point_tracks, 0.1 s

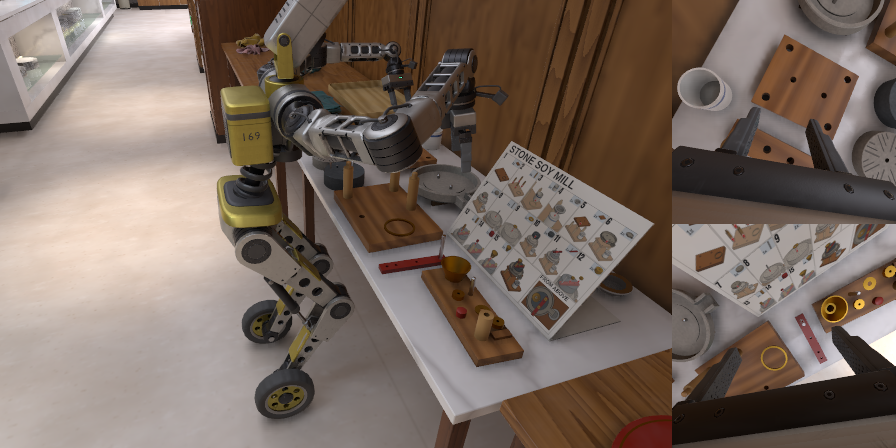R 291 -159 1023, 17 83 53, -5 54 -84, 110. L 252 -439 1654, 22 97 10, -85 24 -46, 56. Base. Camera 697, 1 -84 -54
0: (458.9, 104.7, 0.960)
1: (454.7, 144.0, 1.078)
2: (465.5, 166.9, 0.969)
10: (395.2, 74.7, 1.642)
11: (393.7, 107.8, 1.637)
12: (409.4, 105.5, 1.672)
base: (0.000, 0.000, 0.000)

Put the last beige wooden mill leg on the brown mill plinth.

0: (459.0, 104.7, 0.960)
1: (454.8, 144.1, 1.078)
2: (465.5, 166.9, 0.968)
10: (396.7, 72.8, 1.674)
11: (400.0, 105.4, 1.672)
12: (412.4, 101.4, 1.717)
